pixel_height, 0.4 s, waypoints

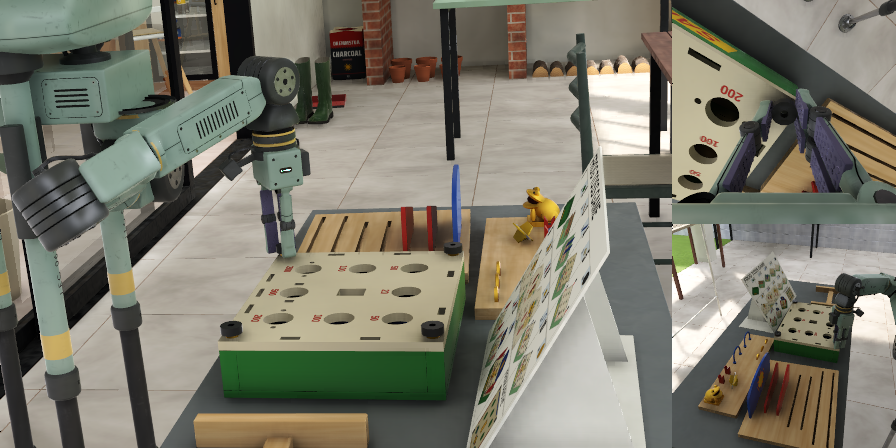R -116 508 1601, 1 100 0, -36 0 93, 25. Base. Camera 611, -2 29 96, 100 7 0

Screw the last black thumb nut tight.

R283241103500557500475 B500500500
